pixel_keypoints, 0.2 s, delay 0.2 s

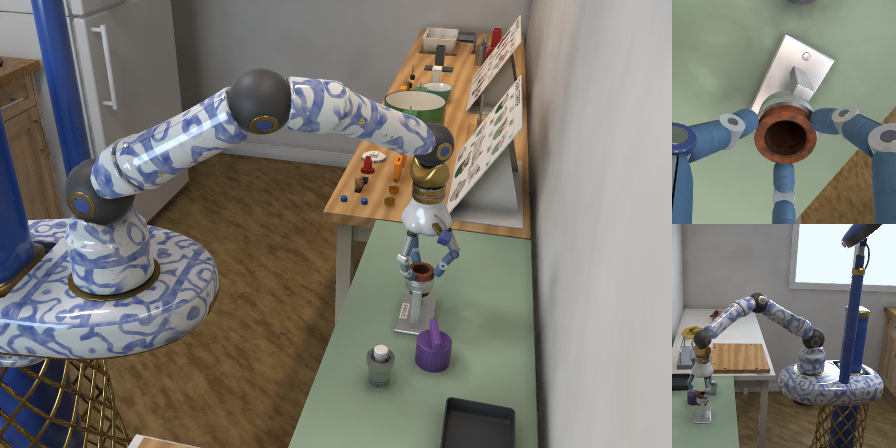R 165 82 1261, -1 87 49, -96 -15 25, 46, tips 0 -31 146, 27 16 146, -27 16 146. Camera 808, 2 -87 -49

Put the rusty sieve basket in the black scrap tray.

R589481501597567502573560499t500510497i487493495m513493495
